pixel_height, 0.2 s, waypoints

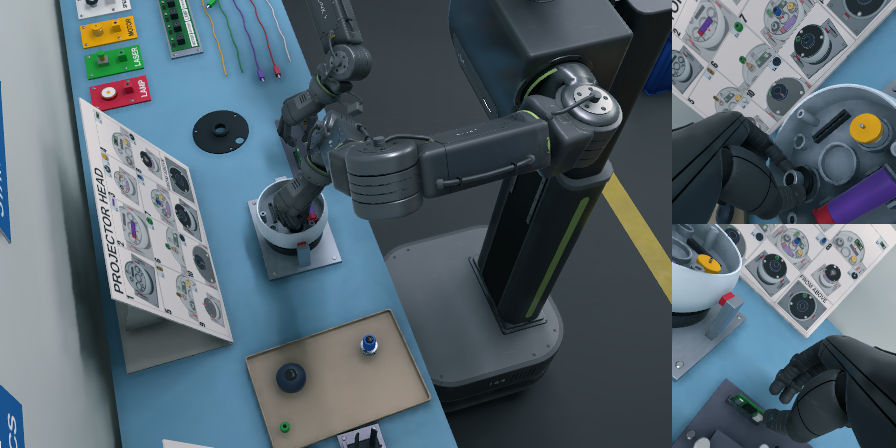R -79 1138 959, -7 100 -2, -96 -7 -29, 12, tips 13 27 104, 20 51 105, 6 52 105, -9 34 55, -18 33 50. L -77 1111 738, 7 98 -16, 91 0 42, 5, tips 14 -27 104, 14 -52 105, 6 -38 52, -8 -35 47, -18 -35 43. Base. Camera 1202, 0 83 55, 100 0 0

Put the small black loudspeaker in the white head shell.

R296146046500500500499t499500500i500500501m500500500r500500499l500500500 L295222088500500501495t501490497i501509497m500500500r500501501l500500500 B500500500
